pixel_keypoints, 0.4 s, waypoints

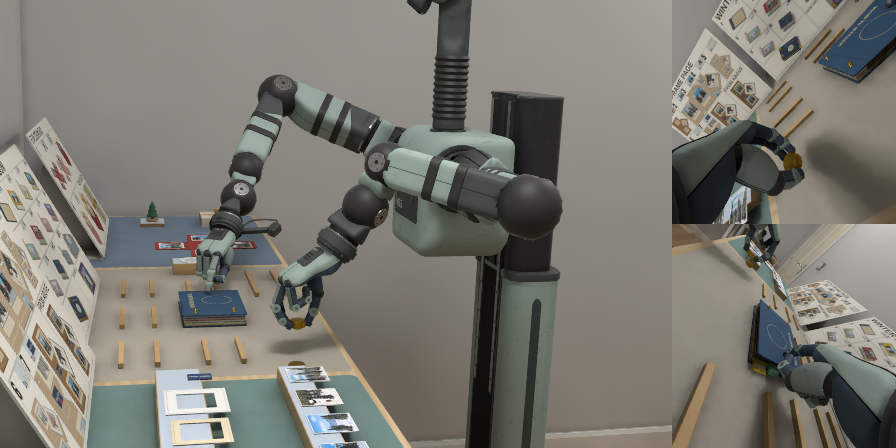R -224 121 1688, -10 99 -2, -29 -5 -96, 0, tips 28 66 79, 24 92 102, 5 34 54, -8 31 49. L -58 146 1398, -4 98 20, 94 -3 34, 19, tips 13 -24 104, 20 -54 105, 6 -55 105, -9 -36 47. Base. Camera 469, 3 -98 -19

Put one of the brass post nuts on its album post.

R385504500380600501376601501t499501500i500495502m500500500r500500500 L438520517442631517429635516t501490497i499505498m500504499r500500500 B500500500
